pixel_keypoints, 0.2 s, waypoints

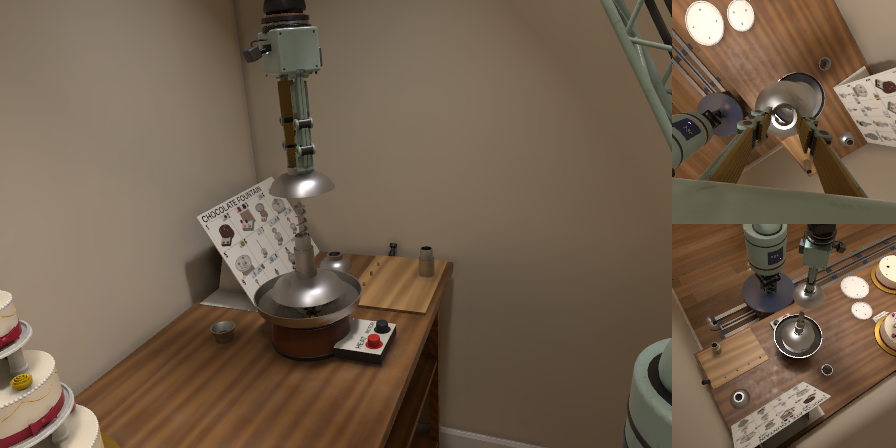R -73 -132 1017, 8 94 32, -40 -26 88, 49. Camera 665, -7 -94 -33

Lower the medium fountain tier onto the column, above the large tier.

R452300536464392543454386530
